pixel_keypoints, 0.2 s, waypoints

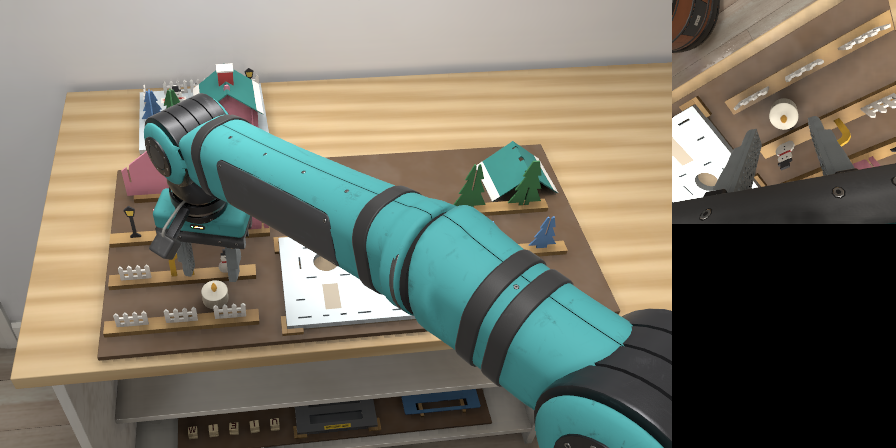R -166 59 982, -3 68 73, -99 -12 8, 50. Camera 841, 3 -68 -73

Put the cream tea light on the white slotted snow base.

R367478508401576507351565507
